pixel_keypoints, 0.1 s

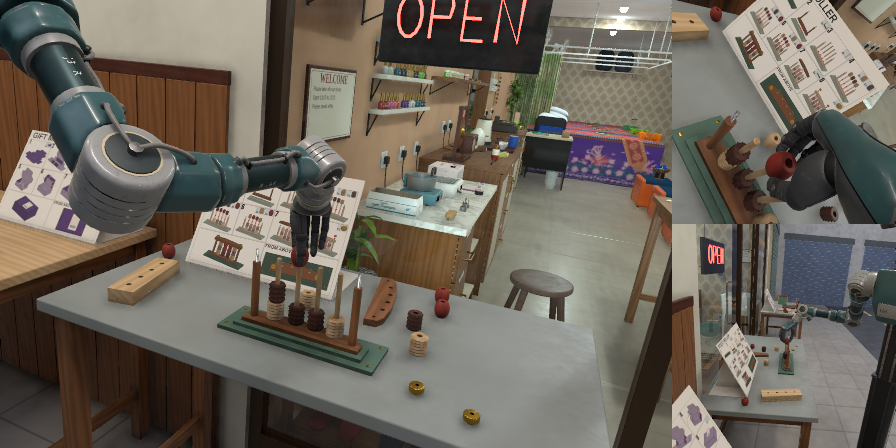R -69 57 963, -7 95 30, -12 -31 94, 28, tips 15 25 124, 21 69 125, 4 68 125, -12 62 122, -27 65 109. Base. Camera 504, 9 -96 -28

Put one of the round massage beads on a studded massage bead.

R465474508463567516461557501t500508498i500493499m500496499r500500500l500500500 B500500500
